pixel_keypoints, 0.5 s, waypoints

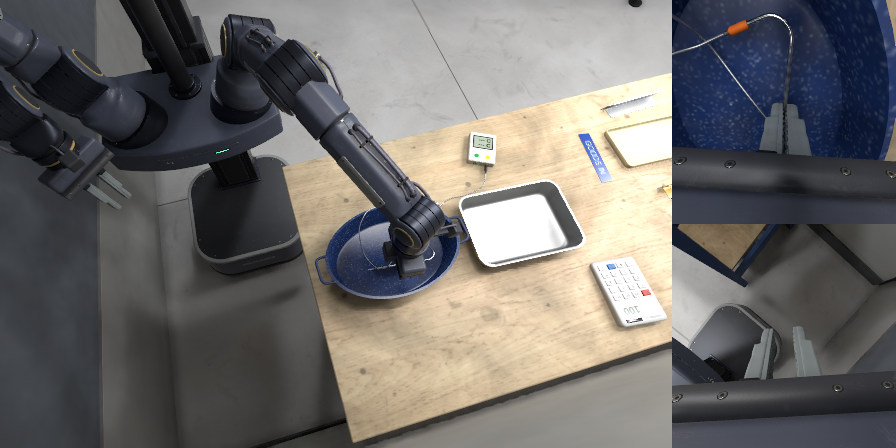R -434 -51 741, 32 54 78, -49 80 -35, 18. L 142 88 827, 2 41 91, 16 90 -40, 2. Camera 819, -2 -41 -91

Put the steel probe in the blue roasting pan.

R231400500 L571530507562563508561553505
